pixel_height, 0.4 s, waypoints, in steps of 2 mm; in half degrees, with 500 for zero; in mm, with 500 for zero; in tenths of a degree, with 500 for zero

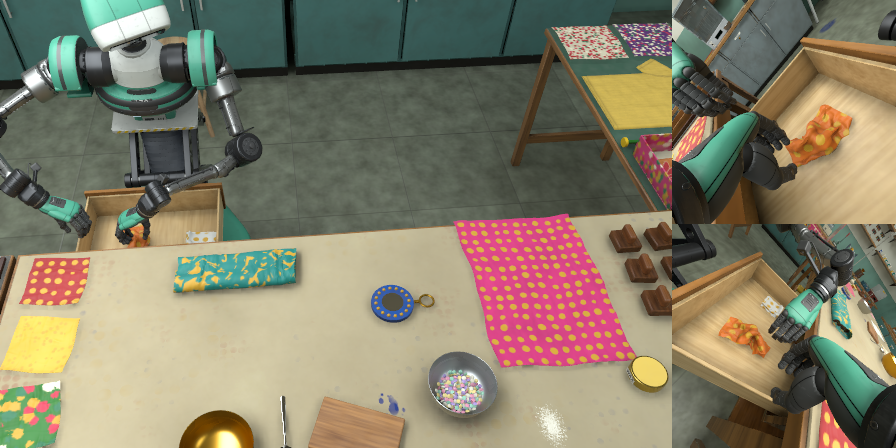R -753 1401 1212, 1 100 -8, 100 0 7, 30, tips 15 24 124, 21 69 125, 4 69 125, -13 70 121, -28 72 109. L -596 1475 1250, -1 100 -7, 100 0 -8, 30, tips 15 -24 124, 21 -69 126, 4 -69 125, -12 -69 122, -27 -72 109. Base. Camera 2270, 1 75 66, 100 -1 0

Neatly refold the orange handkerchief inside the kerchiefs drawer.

R075228434500500500501t500500500i500500500m500500500r500500500l500500500 L125244383499515500501t499499500i500500500m500500500r500500500l500500500 B500500500
